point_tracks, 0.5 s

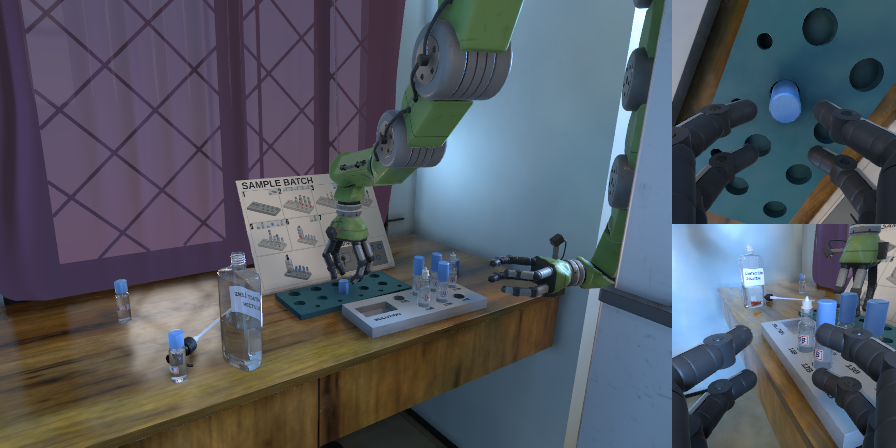R 362 114 994, -99 2 -15, -15 -25 96, 43, tips 19 -29 146, 18 30 146, -18 29 147, -18 -29 147. L 29 123 1117, -1 97 24, -84 -14 53, 38, tips 19 27 147, 18 -27 147, -18 -27 146, -18 27 146. Base. Camera 1206, 1 -97 -25
0: (551.3, 272.8, 1.012)
1: (508.2, 280.3, 0.964)
2: (493.9, 270.0, 1.024)
3: (0.019, -0.029, 0.146)
4: (0.018, 0.030, 0.146)
5: (-0.018, 0.029, 0.147)
6: (-0.018, -0.029, 0.147)
10: (347.6, 225.6, 1.088)
11: (336.8, 270.7, 1.132)
12: (357.0, 275.4, 1.101)
13: (0.019, 0.027, 0.147)
14: (0.018, -0.027, 0.147)
15: (-0.018, -0.027, 0.146)
16: (-0.018, 0.027, 0.146)
base: (0.000, 0.000, 0.000)

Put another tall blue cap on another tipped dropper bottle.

0: (551.2, 272.8, 1.012)
1: (508.1, 280.3, 0.965)
2: (493.9, 270.0, 1.024)
3: (0.019, -0.030, 0.147)
4: (0.018, 0.029, 0.146)
5: (-0.018, 0.029, 0.146)
6: (-0.018, -0.029, 0.146)
10: (347.6, 231.9, 1.091)
11: (339.7, 277.3, 1.131)
12: (353.8, 280.7, 1.109)
13: (0.019, 0.017, 0.147)
14: (0.018, -0.018, 0.147)
15: (-0.018, -0.018, 0.146)
16: (-0.018, 0.018, 0.146)
